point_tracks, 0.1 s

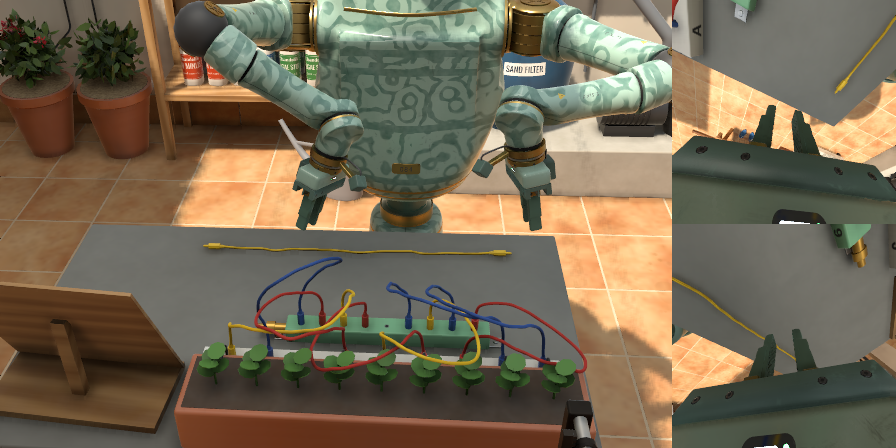R -55 -7 1538, -29 83 47, -52 28 -81, 24. L 351 -9 1436, 20 85 48, -11 -47 87, 24. Base. Camera 993, -3 -82 -57
0: (324.2, 165.2, 1.481)
1: (312.5, 216.2, 1.556)
2: (299.9, 222.5, 1.520)
10: (525.1, 158.4, 1.378)
11: (527.2, 212.4, 1.455)
12: (535.1, 223.8, 1.417)
base: (0.000, 0.000, 0.000)

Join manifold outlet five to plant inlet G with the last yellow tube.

0: (309.7, 167.3, 1.498)
1: (291.3, 212.8, 1.578)
2: (280.8, 220.6, 1.541)
10: (498.1, 159.9, 1.415)
11: (511.3, 209.6, 1.491)
12: (517.2, 221.1, 1.453)
